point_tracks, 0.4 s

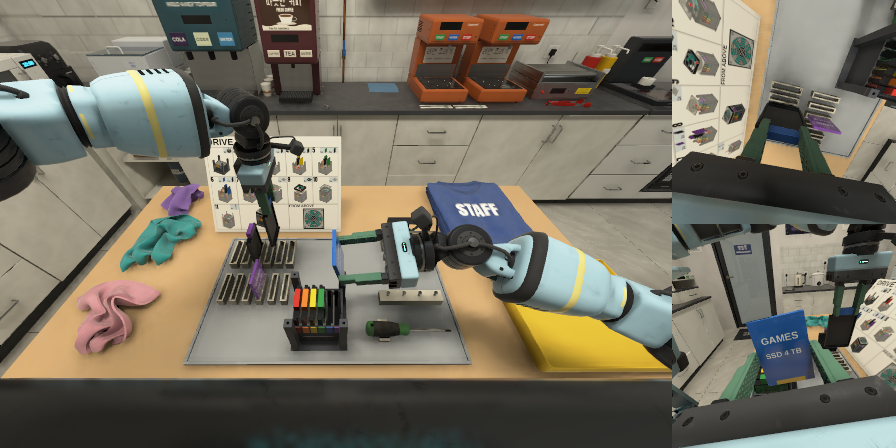R 17 65 435, -98 11 14, -1 -83 56, 69. L -162 -50 558, 0 69 72, 1 72 -69, 39. Base. Head 0 46. Camera 587, 0 -69 -72
0: (410.3, 251.8, 0.419)
1: (345.0, 281.0, 0.410)
2: (343.3, 237.4, 0.460)
10: (254.8, 157.1, 0.471)
11: (264.9, 210.5, 0.538)
12: (269.7, 194.1, 0.578)
base: (0.000, 0.000, 0.000)
head: (0.002, 0.803)

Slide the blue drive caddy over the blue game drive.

0: (410.3, 251.9, 0.418)
1: (344.9, 278.5, 0.413)
2: (343.3, 239.4, 0.457)
10: (247.5, 134.6, 0.402)
11: (262.5, 196.8, 0.474)
12: (267.1, 181.5, 0.508)
head: (0.004, 0.803)
